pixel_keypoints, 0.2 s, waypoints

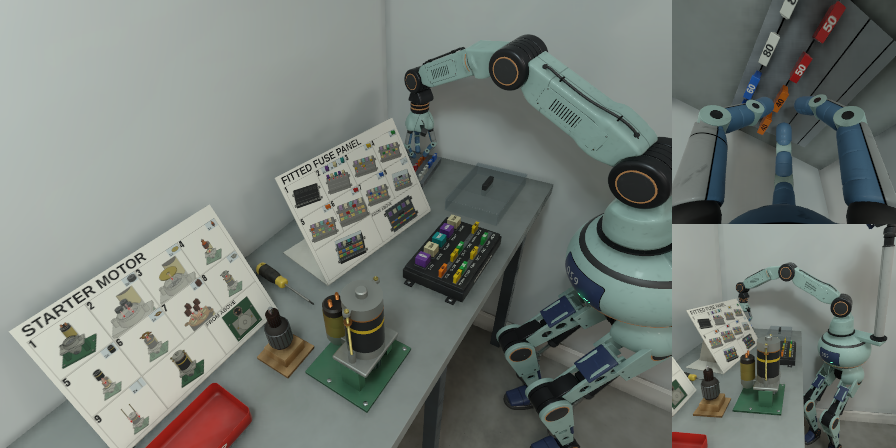R 284 -246 1448, 10 79 60, -86 -23 45, 26, tips 0 -21 146, 18 10 147, -18 10 147. Base. Camera 774, -10 -79 -60

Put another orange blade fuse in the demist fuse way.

R582343501588394501575391501i500501500m501500500 B500500500
